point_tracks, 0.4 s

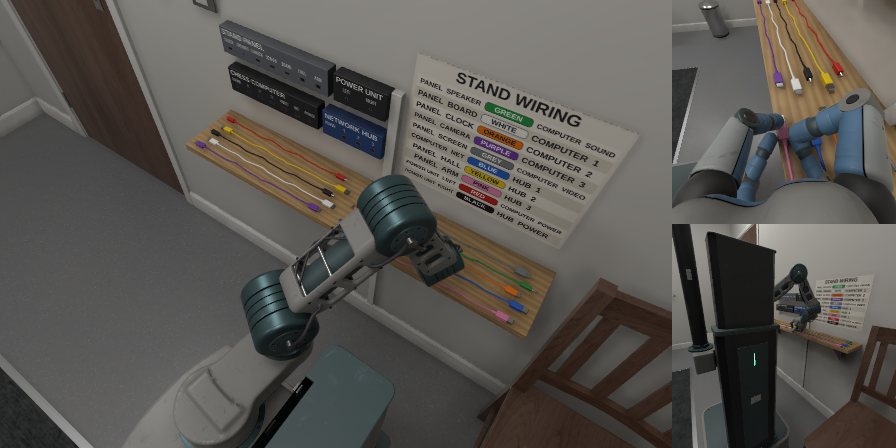R 32 4 1122, -56 -13 82, 79 19 58, 19, tips 0 -13 157, 21 0 125, 0 25 157, -27 0 158. Base. Camera 1693, 0 -61 -80
0: (378.3, 231.8, 1.024)
1: (341.5, 223.3, 1.111)
2: (353.6, 226.3, 1.133)
3: (0.000, -0.013, 0.157)
4: (0.021, 0.000, 0.125)
5: (0.000, 0.025, 0.157)
6: (-0.027, 0.000, 0.158)
base: (0.000, 0.000, 0.000)

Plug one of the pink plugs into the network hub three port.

0: (378.1, 232.0, 1.028)
1: (339.5, 222.8, 1.111)
2: (355.7, 226.9, 1.141)
3: (0.000, -0.014, 0.157)
5: (0.000, 0.038, 0.160)
